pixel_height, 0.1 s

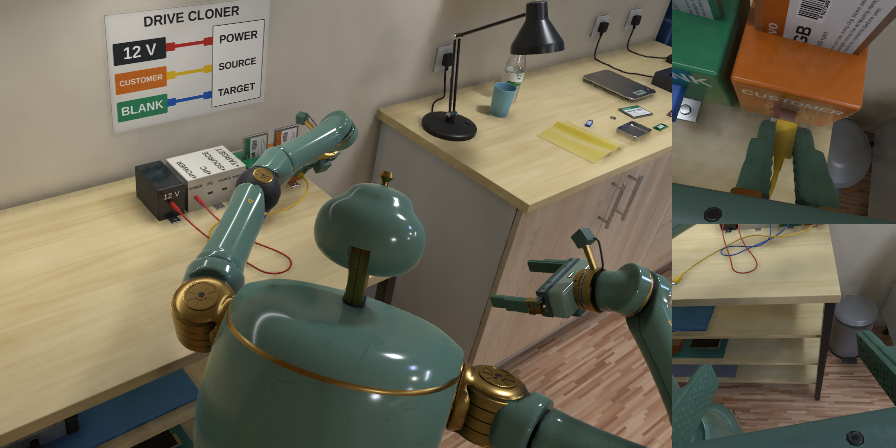R 396 715 904, -60 50 63, 67 -11 73, 110. L 11 886 1495, -37 81 45, 78 1 63, 16. Base. Camera 938, 7 57 82, 99 -12 0

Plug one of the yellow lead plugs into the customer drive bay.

R517282222 L297168052500500500484 B500500500
